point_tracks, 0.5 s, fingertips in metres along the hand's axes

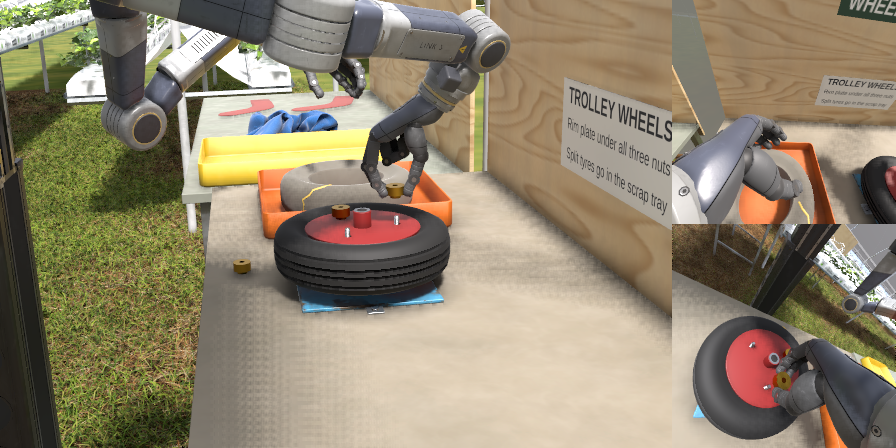R 88 -53 1240, 3 96 29, -97 -4 24, 19, tips 15 31 124, 23 65 125, 6 65 124, -10 43 56, -22 42 51. L 6 -251 1569, 32 87 -38, -92 20 -33, 65, tips 15 -7 124, 21 -87 125, 4 -87 126, -13 -87 122, -28 -89 109. Base. Camera 457, -3 -96 -29
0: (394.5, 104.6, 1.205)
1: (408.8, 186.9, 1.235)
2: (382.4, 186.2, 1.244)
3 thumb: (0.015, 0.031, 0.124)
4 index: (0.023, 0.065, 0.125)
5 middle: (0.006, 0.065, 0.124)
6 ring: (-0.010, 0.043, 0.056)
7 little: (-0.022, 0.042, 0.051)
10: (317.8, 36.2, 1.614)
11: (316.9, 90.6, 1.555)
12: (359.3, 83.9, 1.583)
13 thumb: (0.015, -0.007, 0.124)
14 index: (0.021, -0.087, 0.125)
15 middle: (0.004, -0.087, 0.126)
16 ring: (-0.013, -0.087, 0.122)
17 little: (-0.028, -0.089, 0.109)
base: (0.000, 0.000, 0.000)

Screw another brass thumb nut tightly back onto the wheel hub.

0: (395.4, 116.4, 1.209)
1: (404.9, 198.1, 1.241)
2: (388.6, 197.6, 1.247)
3 thumb: (0.019, 0.058, 0.113)
4 index: (0.021, 0.050, 0.120)
5 middle: (0.005, 0.052, 0.119)
6 ring: (-0.010, 0.042, 0.056)
7 little: (-0.021, 0.041, 0.052)
10: (317.8, 36.2, 1.614)
11: (316.8, 90.6, 1.555)
12: (359.2, 83.9, 1.583)
15 middle: (0.004, -0.088, 0.126)
